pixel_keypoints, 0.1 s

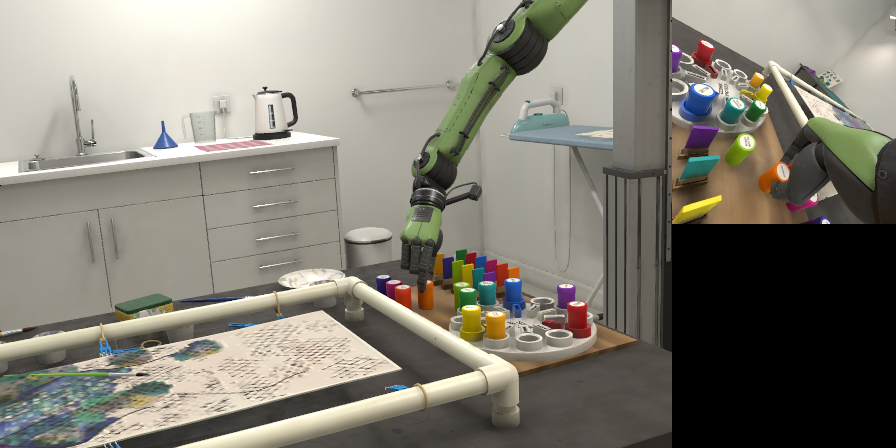R 159 105 1357, -4 99 14, -33 12 -94, 14, tips 15 26 124, 15 66 125, 6 44 73, -10 40 65. Base. Camera 450, -7 -98 -21

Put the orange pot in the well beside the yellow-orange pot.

R587471495587569491585572500t501512497i501488496m500500498r500500498 B500500500
